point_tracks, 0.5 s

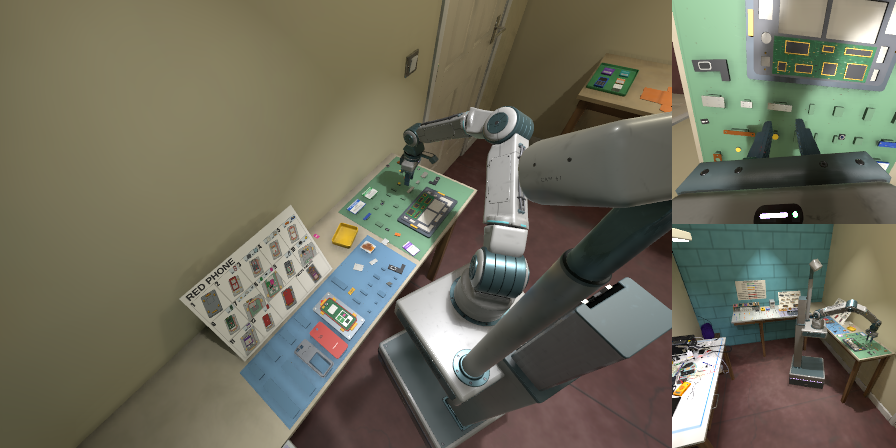R 311 -189 1279, 8 62 78, -50 70 -51, 33. Base. Camera 985, -8 -61 -79
0: (411.2, 156.3, 1.186)
1: (410.2, 174.9, 1.293)
2: (405.5, 182.6, 1.266)
base: (0.000, 0.000, 0.000)

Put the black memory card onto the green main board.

0: (421.6, 137.8, 1.260)
1: (419.6, 156.6, 1.367)
2: (415.8, 163.7, 1.340)
